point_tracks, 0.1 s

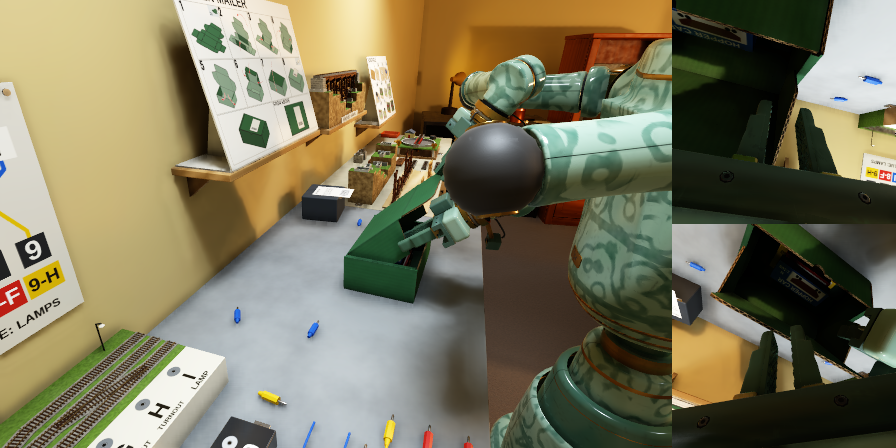R 225 -105 778, -47 72 51, 34 68 -65, 14. L 138 33 728, -75 43 50, -32 42 -85, 24. Base. Camera 465, 1 -91 -42
0: (482.3, 122.4, 0.718)
1: (439.1, 167.2, 0.789)
2: (447.9, 177.0, 0.767)
10: (463.2, 212.2, 0.667)
11: (404.3, 245.3, 0.709)
12: (408.0, 234.8, 0.746)
base: (0.000, 0.000, 0.000)

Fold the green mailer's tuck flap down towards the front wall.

0: (482.1, 122.6, 0.718)
1: (439.0, 167.4, 0.790)
2: (447.7, 177.2, 0.767)
10: (473.0, 201.4, 0.636)
11: (413.8, 239.2, 0.683)
12: (416.5, 231.2, 0.712)
